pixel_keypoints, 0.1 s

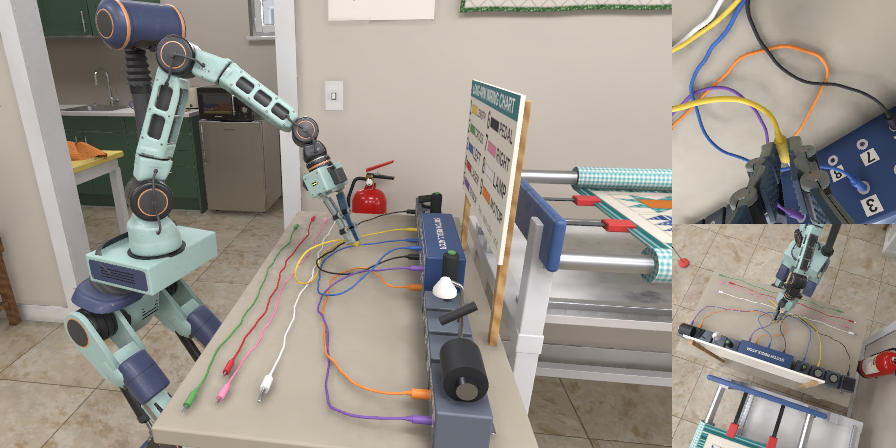R 38 28 1121, 41 91 3, 57 -28 77, 11. Base. Camera 548, 0 -94 -35

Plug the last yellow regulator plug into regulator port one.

R502439534522502545524498538 B500500500
